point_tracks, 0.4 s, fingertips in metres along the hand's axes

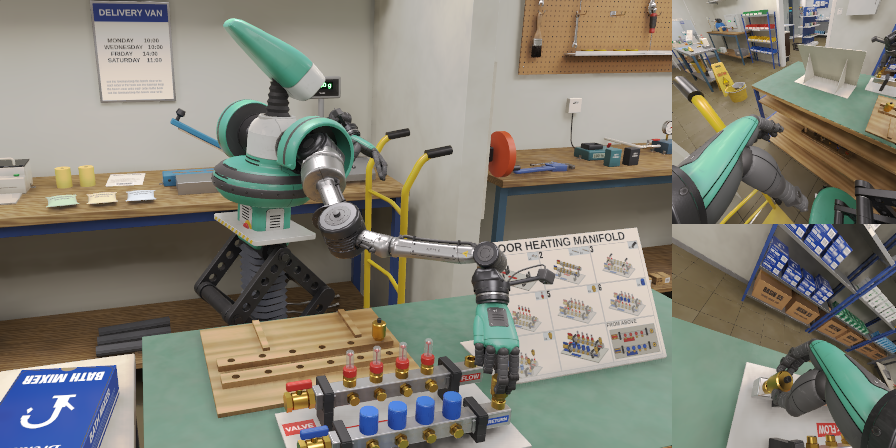R 297 282 1116, -1 95 31, -4 31 -95, 23, tips 15 28 124, 23 66 125, 5 67 125, -9 40 58, -21 40 53. L 85 -156 1953, -13 96 -23, -96 -6 27, 96, tips 15 12 123, 21 -106 124, 4 -106 125, -13 -107 122, -28 -104 102. Base. Camera 724, 1 -95 -31
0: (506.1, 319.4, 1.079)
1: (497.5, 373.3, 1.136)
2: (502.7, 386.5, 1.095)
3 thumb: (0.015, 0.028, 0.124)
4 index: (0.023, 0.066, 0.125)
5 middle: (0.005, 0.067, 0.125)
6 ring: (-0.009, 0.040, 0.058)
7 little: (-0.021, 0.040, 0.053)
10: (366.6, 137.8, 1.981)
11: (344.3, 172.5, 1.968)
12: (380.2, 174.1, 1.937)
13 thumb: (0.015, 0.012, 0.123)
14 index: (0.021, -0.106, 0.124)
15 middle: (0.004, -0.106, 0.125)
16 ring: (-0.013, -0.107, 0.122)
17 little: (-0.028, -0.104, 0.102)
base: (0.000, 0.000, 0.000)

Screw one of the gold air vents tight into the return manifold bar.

0: (505.8, 319.8, 1.076)
1: (501.9, 376.5, 1.125)
2: (496.9, 384.0, 1.102)
3 thumb: (0.018, 0.060, 0.111)
4 index: (0.021, 0.051, 0.120)
5 middle: (0.006, 0.052, 0.119)
6 ring: (-0.010, 0.042, 0.056)
7 little: (-0.021, 0.041, 0.051)
10: (366.5, 137.8, 1.980)
11: (344.2, 172.5, 1.968)
12: (380.1, 174.1, 1.937)
